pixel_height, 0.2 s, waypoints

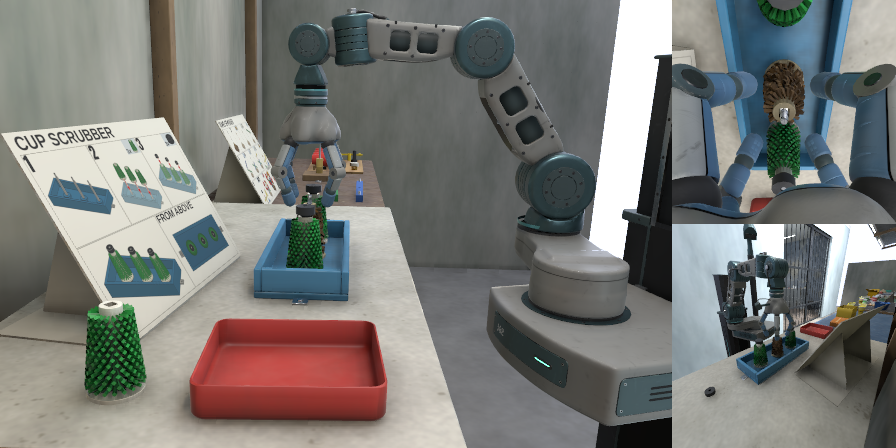R -43 191 1039, 1 100 1, 69 0 -72, 72, tips 0 -46 157, 45 0 157, 0 45 157, -46 0 157. Base. Camera 329, 1 23 97, 100 -2 0

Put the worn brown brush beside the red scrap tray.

R309210106500500500501i500500500m500500500r500500500 B500500500
